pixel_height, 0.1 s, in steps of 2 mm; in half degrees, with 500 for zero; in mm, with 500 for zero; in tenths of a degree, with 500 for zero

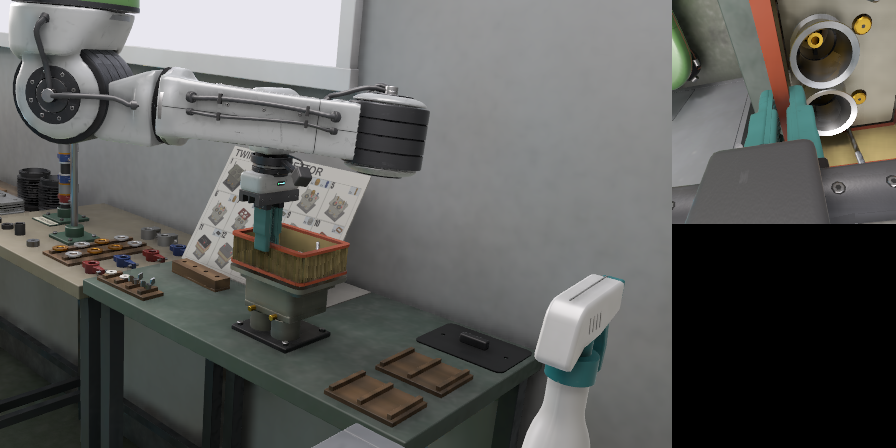R -92 324 1135, 0 100 0, 65 0 76, 11. Base. Camera 1306, 2 24 97, 100 -8 0

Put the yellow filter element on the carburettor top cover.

R265242490500500500497 B500500500
